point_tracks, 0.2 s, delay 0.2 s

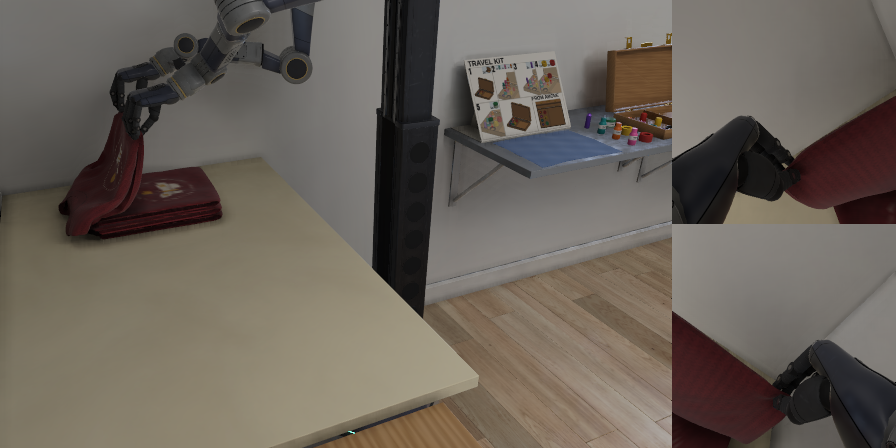R -573 -313 1616, -38 89 25, -82 -20 -53, 2, tips 12 34 125, 21 50 126, 4 52 126, -13 48 122, -28 49 109. L -479 -218 1427, -38 89 25, 82 20 53, 1, tips 20 -33 125, 21 -51 126, 2 -48 126, -13 -47 122, -28 -49 109. Base. Camera 1505, 0 -89 -45
0: (135.2, 63.8, 1.586)
1: (126.0, 107.7, 1.622)
2: (117.8, 105.2, 1.610)
3: (0.012, 0.034, 0.125)
4: (0.021, 0.050, 0.126)
5: (0.004, 0.052, 0.126)
6: (-0.013, 0.048, 0.122)
7: (-0.028, 0.049, 0.109)
10: (148.7, 83.3, 1.396)
11: (137.8, 132.5, 1.432)
12: (129.0, 130.0, 1.421)
13: (0.020, -0.033, 0.125)
14: (0.021, -0.051, 0.126)
15: (0.002, -0.048, 0.126)
16: (-0.013, -0.047, 0.122)
17: (-0.028, -0.049, 0.109)
base: (0.000, 0.000, 0.000)

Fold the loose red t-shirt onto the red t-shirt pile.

0: (139.5, 65.5, 1.592)
1: (129.8, 109.0, 1.628)
2: (122.4, 106.8, 1.617)
3: (0.019, 0.068, 0.109)
4: (0.019, 0.031, 0.116)
5: (0.005, 0.041, 0.121)
6: (-0.013, 0.047, 0.122)
10: (153.6, 85.0, 1.403)
11: (142.4, 133.9, 1.438)
12: (134.1, 131.5, 1.427)
13: (0.019, -0.066, 0.110)
14: (0.019, -0.031, 0.116)
15: (0.005, -0.039, 0.121)
16: (-0.013, -0.048, 0.122)
